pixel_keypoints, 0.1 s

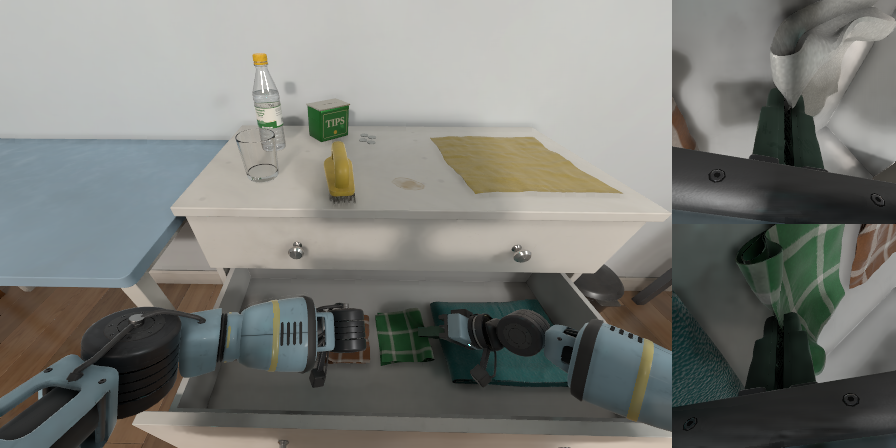R 214 263 613, -61 32 73, -77 -45 -45, 2. L -105 262 617, -59 33 73, -75 -54 -37, 3. Base. Head 0 40. Camera 1140, 0 -77 -64

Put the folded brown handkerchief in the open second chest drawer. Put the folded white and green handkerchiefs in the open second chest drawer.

R637660501589661498585660503 L484657501454657503460661499 B500500500
